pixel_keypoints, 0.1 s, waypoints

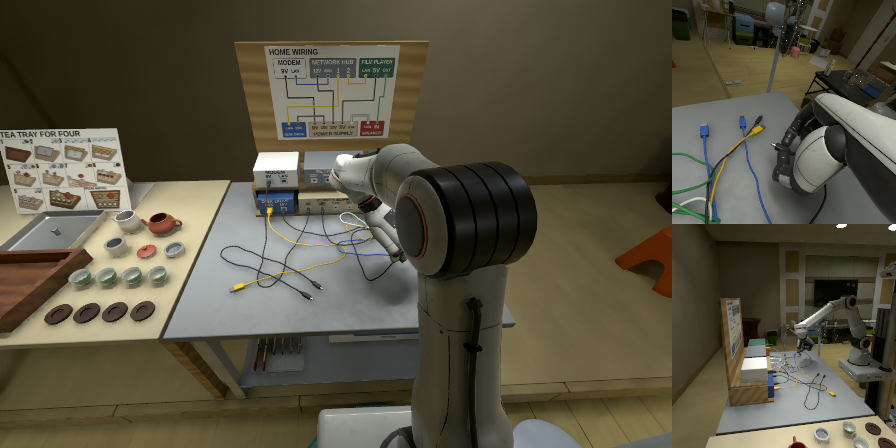R 203 78 770, 26 59 77, 67 46 -58, 0, tips 24 52 154, 26 80 157, 9 64 89, -14 61 79, -31 60 72. Base. Head -2 42. Camera 651, 0 -74 -67

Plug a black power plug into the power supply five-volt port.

R546493528544524531553530530t501506498i501495497m500500500r499500500l501500500 B500500500 E496499
